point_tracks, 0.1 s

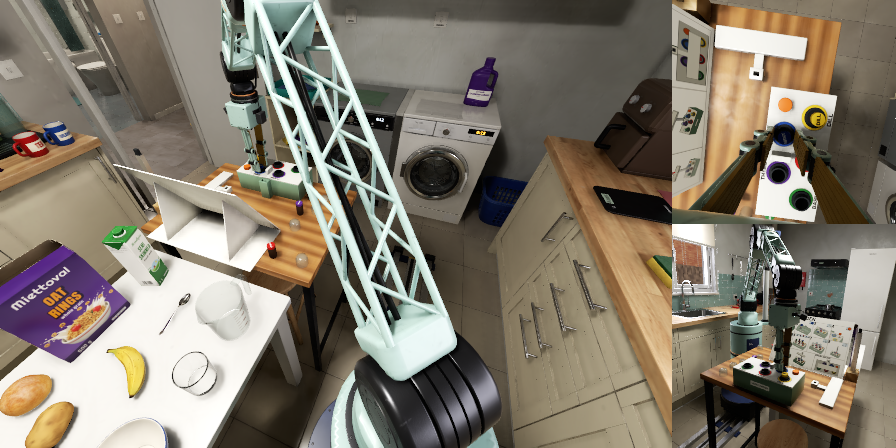R -307 -245 1043, 0 73 69, 35 -64 68, 39. Base. Camera 659, 0 -73 -69
0: (251.8, 132.7, 0.961)
1: (254.0, 165.3, 1.023)
2: (262.2, 158.2, 1.063)
base: (0.000, 0.000, 0.000)

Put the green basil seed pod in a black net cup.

0: (251.6, 132.0, 0.959)
1: (253.9, 164.7, 1.021)
2: (262.1, 157.5, 1.061)
